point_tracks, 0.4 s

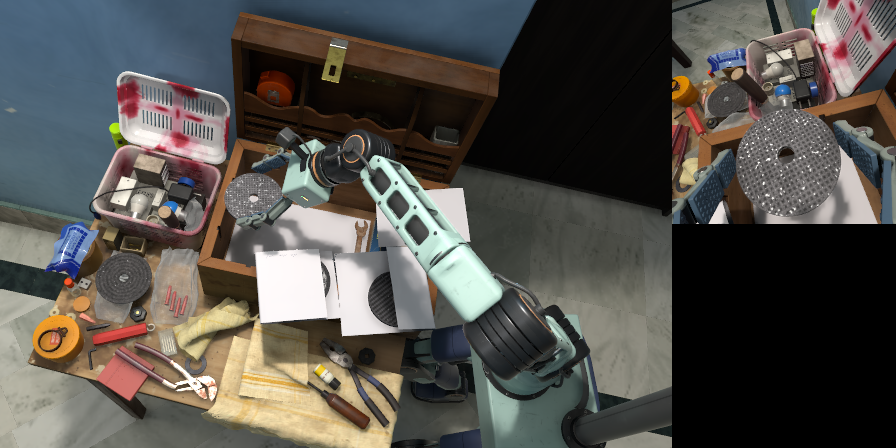R -155 -55 1150, -73 20 65, 17 -87 46, 109. Camera 1240, 11 -44 -89
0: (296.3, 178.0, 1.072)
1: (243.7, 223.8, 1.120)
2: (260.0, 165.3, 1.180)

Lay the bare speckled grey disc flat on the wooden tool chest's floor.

0: (309.4, 175.8, 1.121)
1: (259.2, 217.6, 1.173)
2: (273.1, 165.7, 1.227)
